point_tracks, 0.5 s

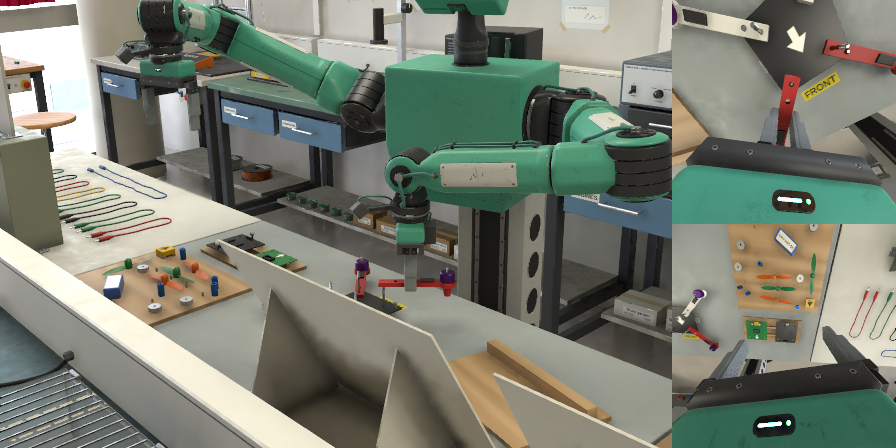R -326 -205 1685, 4 94 33, -81 -16 56, 110. L 135 104 1521, 3 94 33, 8 -33 94, 17. Base. Camera 680, -4 -94 -33
0: (165.5, 59.9, 1.645)
1: (195.3, 123.5, 1.648)
2: (149.4, 117.3, 1.721)
10: (409.2, 217.8, 1.482)
11: (409.5, 276.6, 1.539)
12: (409.6, 284.7, 1.504)
base: (0.000, 0.000, 0.000)

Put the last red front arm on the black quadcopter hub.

0: (165.4, 59.9, 1.645)
1: (195.3, 123.5, 1.648)
2: (149.4, 117.3, 1.721)
10: (409.6, 232.8, 1.491)
11: (409.9, 292.6, 1.540)
12: (410.0, 297.1, 1.522)
